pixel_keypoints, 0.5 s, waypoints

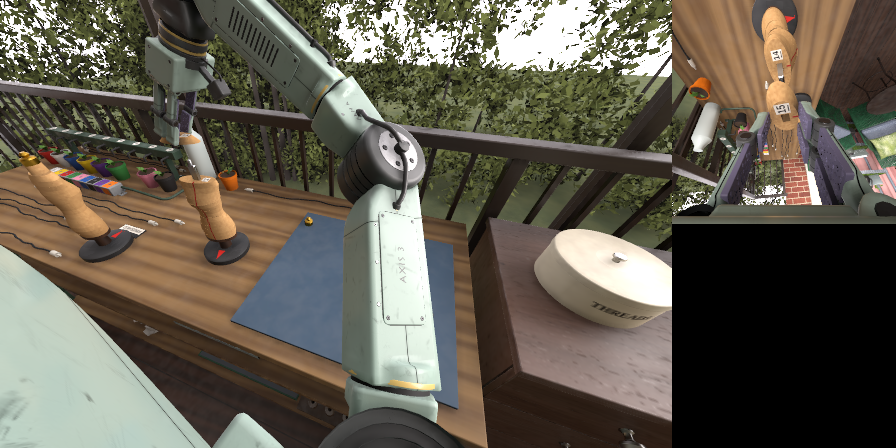R -314 -190 461, -50 60 63, -31 56 -77, 32. Base. Camera 506, 0 -75 -66

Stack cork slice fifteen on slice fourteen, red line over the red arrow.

R355296551358375537340385550 B499500500
